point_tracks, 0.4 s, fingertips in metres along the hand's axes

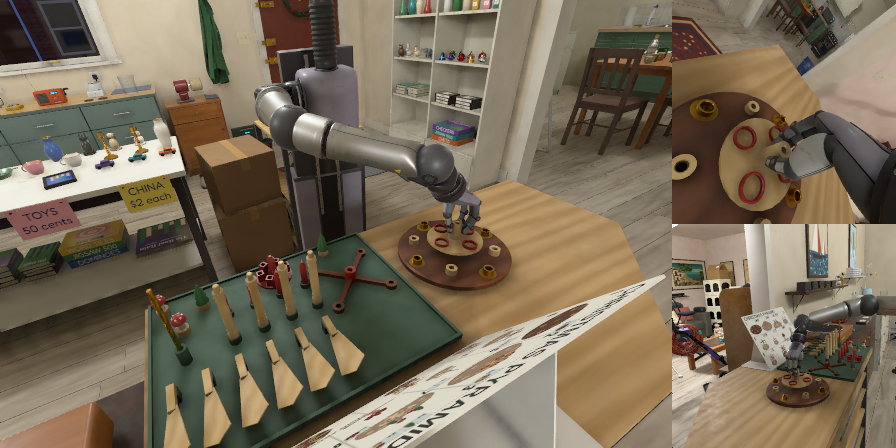R 268 5 708, 7 83 55, 89 -29 34, 14, tips 12 24 104, 17 51 106, 3 52 105, -10 45 102. Base. Camera 485, -7 -84 -54
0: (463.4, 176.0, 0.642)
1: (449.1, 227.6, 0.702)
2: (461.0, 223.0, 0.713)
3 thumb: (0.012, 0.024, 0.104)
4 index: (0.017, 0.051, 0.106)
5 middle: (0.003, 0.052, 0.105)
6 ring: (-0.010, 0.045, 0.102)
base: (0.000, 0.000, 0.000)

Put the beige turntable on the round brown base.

0: (462.1, 176.9, 0.643)
1: (450.8, 226.8, 0.708)
2: (458.0, 224.3, 0.713)
3 thumb: (0.012, 0.035, 0.101)
4 index: (0.017, 0.045, 0.104)
5 middle: (0.003, 0.047, 0.104)
